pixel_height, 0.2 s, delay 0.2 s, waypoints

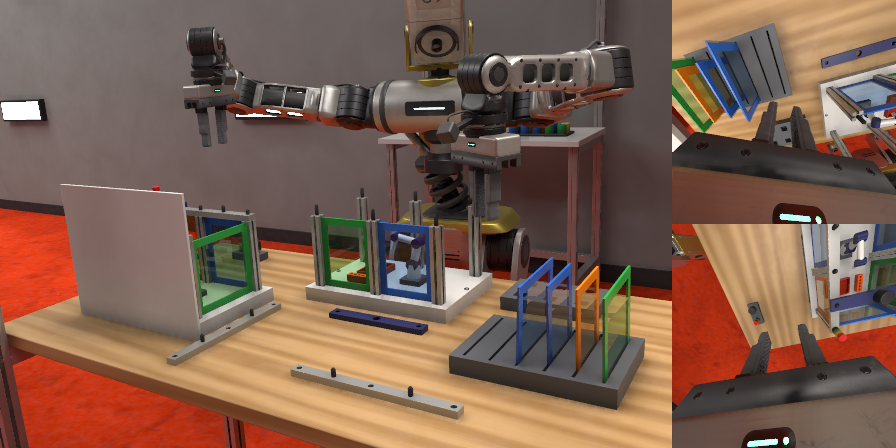R -280 162 1499, 0 100 0, -56 0 -83, 39. L 217 251 1036, 0 100 1, -46 -1 89, 20. Base. Camera 477, -2 24 97, 100 7 0

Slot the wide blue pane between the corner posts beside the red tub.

R214139315501499501501 L508216223499471500500 B499500500
